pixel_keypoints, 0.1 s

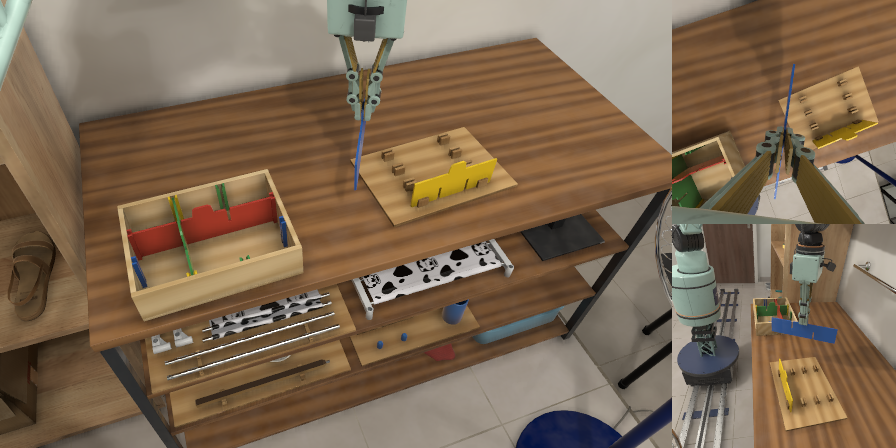R 51 -218 956, 1 63 78, 99 9 -8, 3. Camera 784, 2 -66 -76

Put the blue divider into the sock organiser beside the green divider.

R502254472495342471505341476
